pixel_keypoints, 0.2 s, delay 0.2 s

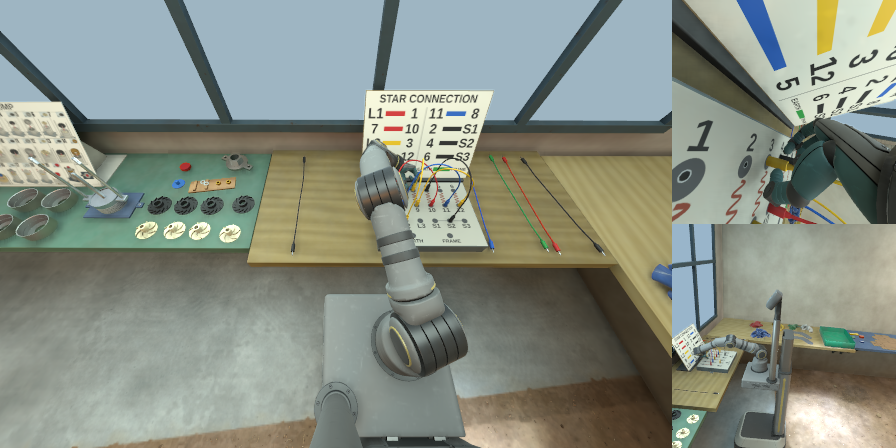R 282 -133 809, 49 80 34, 71 -59 38, 14, tips 14 21 91, 14 58 91, 6 36 57. Base. Head 0 57. Camera 664, 0 -54 -84

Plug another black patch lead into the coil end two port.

R555388479566436496569430492t500500500i500500500m500500505 B500500500 E499500
